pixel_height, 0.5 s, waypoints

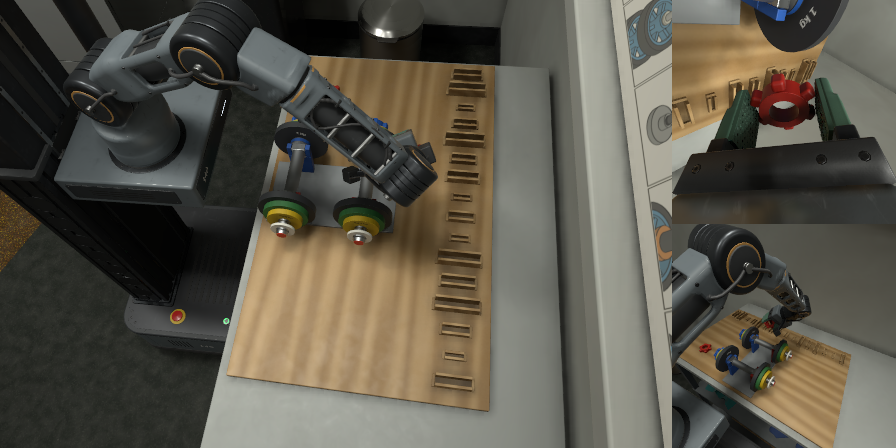R 71 838 577, 7 69 72, -35 -66 67, 57. Base. Camera 1006, -7 89 46, 100 7 0

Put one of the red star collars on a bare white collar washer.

R380218170553507498490 B500500500
